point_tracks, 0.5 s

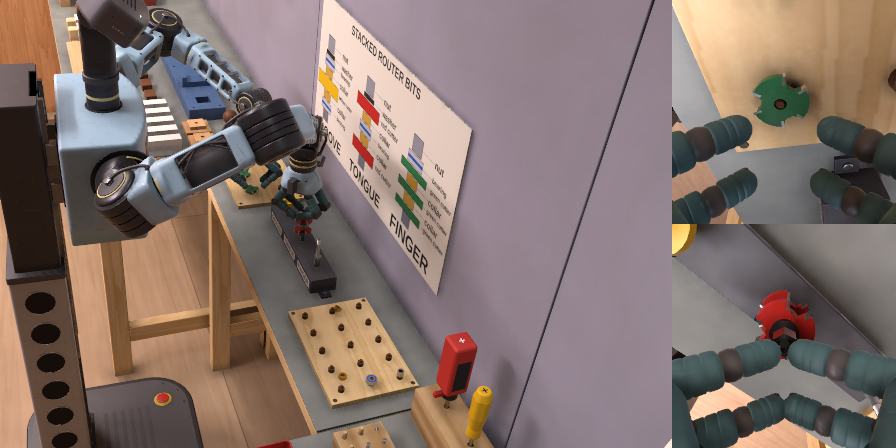R -81 -13 1666, -8 82 57, 89 32 -34, 3, tips 19 -9 109, 19 10 109, -19 6 108, -19 -6 108. L -208 -89 1878, -5 91 42, 98 -4 21, 33, tips 19 25 109, 19 -25 110, -19 -24 109, -19 24 109. Base. Camera 1044, 9 -82 -57
0: (301.5, 171.2, 1.598)
1: (294.2, 215.7, 1.670)
2: (303.1, 219.0, 1.662)
3: (0.019, -0.009, 0.109)
4: (0.019, 0.010, 0.109)
5: (-0.019, 0.006, 0.108)
6: (-0.019, -0.006, 0.108)
10: (252.9, 142.3, 1.828)
11: (263.0, 187.3, 1.884)
12: (241.9, 187.9, 1.873)
13: (0.019, 0.025, 0.109)
14: (0.019, -0.025, 0.110)
15: (-0.019, -0.024, 0.109)
16: (-0.019, 0.024, 0.109)
base: (0.000, 0.000, 0.000)

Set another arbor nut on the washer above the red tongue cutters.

0: (298.1, 169.0, 1.605)
1: (293.3, 212.7, 1.681)
2: (296.7, 217.4, 1.666)
3: (0.019, -0.006, 0.107)
4: (0.019, 0.005, 0.106)
5: (-0.019, 0.004, 0.107)
6: (-0.019, -0.004, 0.106)
10: (253.0, 142.3, 1.829)
11: (263.2, 187.3, 1.885)
12: (241.9, 187.9, 1.873)
14: (0.019, -0.025, 0.109)
